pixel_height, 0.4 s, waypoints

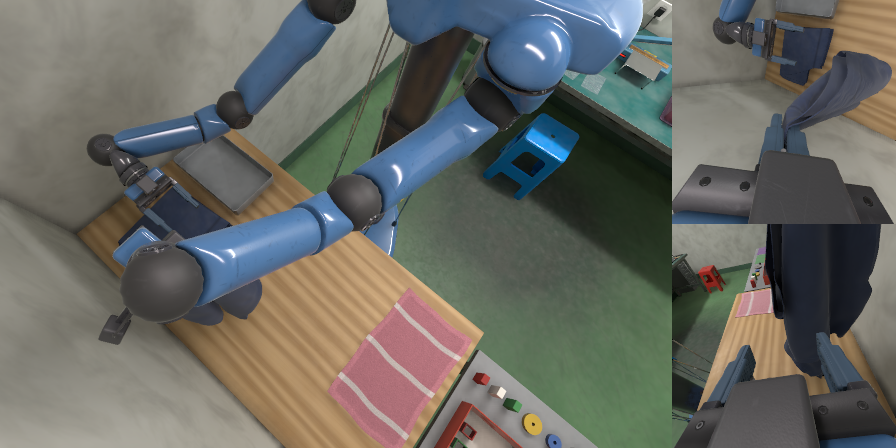R -327 777 313, 73 37 -57, -62 0 -78, 76. L -251 524 146, -45 81 37, 65 59 -49, 7. Base. Camera 1178, 7 93 36, 100 -8 0

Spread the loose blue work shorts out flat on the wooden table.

R180215401500501500500 L154251655500500500499 B500500500
